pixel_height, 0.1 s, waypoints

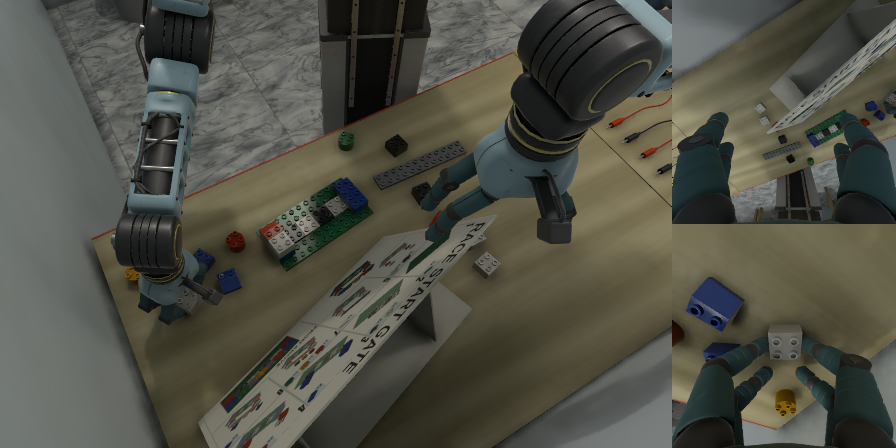R -254 771 291, -12 99 6, -46 0 -89, 28, tips 18 -21 131, 19 24 132, -19 21 131, -19 -21 131. L 170 461 264, 0 100 0, -100 0 -4, 112, tips 19 66 131, 19 -66 131, -19 -66 131, -19 66 131. Base. Camera 792, 0 88 48, 100 0 0

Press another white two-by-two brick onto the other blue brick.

R177292021500500500482t500522490i500466483m500469484r500531484 L494213331500498500500 B500500500
